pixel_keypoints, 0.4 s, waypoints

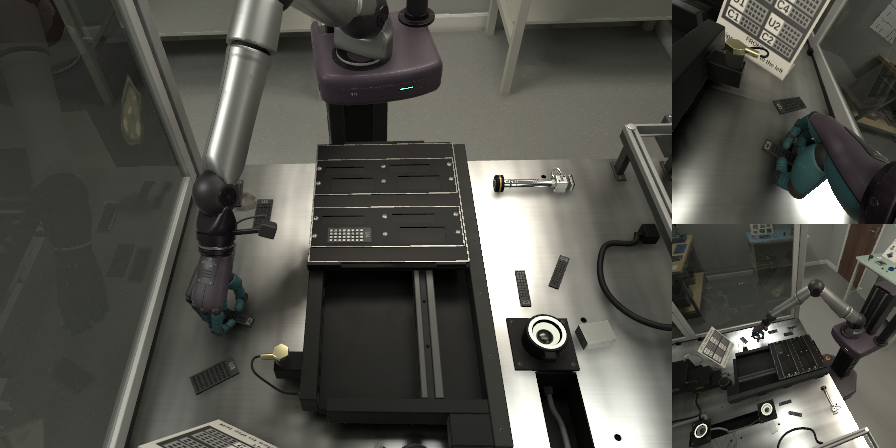R -180 171 982, 22 66 72, -37 74 -57, 6, tips 17 30 107, 18 59 109, 6 44 74, -10 40 66, -21 39 59. Base. Camera 1706, -6 -63 -78

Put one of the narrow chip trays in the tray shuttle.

R373582501402634499397648503t500505498i501494496m500500495r500500495l501500497 B500500500
